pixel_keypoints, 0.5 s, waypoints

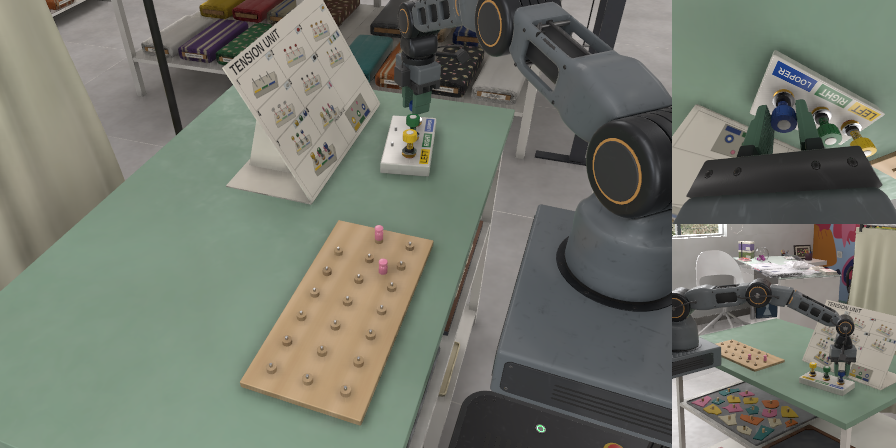R 174 -261 1295, 4 77 63, 44 55 -71, 29. Base. Camera 701, -4 -77 -63

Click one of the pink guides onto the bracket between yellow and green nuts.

R581227488570300490586315487 B500500500
